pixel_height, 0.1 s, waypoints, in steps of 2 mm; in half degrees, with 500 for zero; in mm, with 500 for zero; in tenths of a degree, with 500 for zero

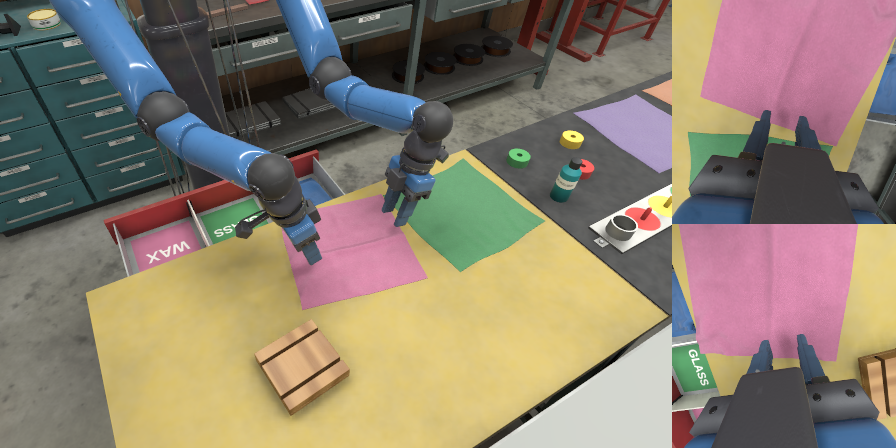R -53 684 571, 22 97 12, 49 0 -87, 37. L 130 685 673, -23 97 -12, -48 0 87, 37. Base. Camera 1564, 0 73 68, 100 0 0

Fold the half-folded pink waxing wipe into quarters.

R299248423501524499500 L391227422500523500500 B500500500
